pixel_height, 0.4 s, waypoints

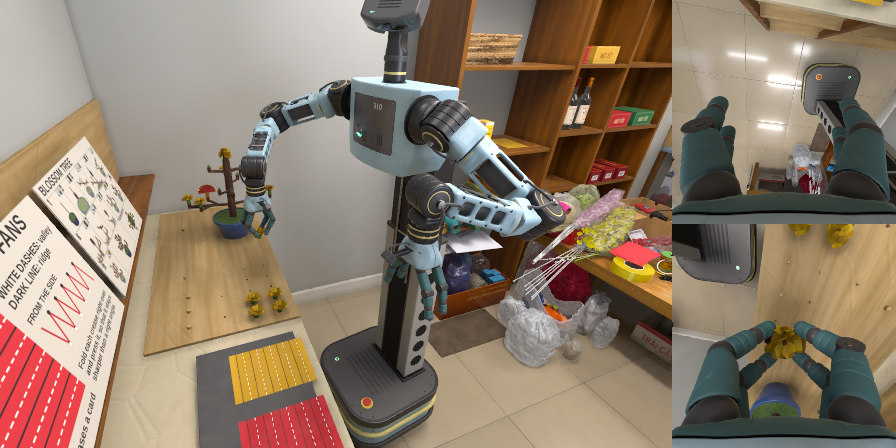R -247 568 1017, -1 100 -1, -81 -2 -59, 17, tips 19 -16 130, 19 18 130, -19 17 130, -19 -15 130. L 173 465 579, 0 100 0, -49 0 87, 112, tips 19 66 131, 19 -66 131, -19 -66 131, -19 66 131. Base. Camera 751, 1 47 88, 100 -2 0

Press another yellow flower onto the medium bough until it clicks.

R264190272501500499486t499510496i500485494m500483493r500514495 L413290286500500500500 B500500500
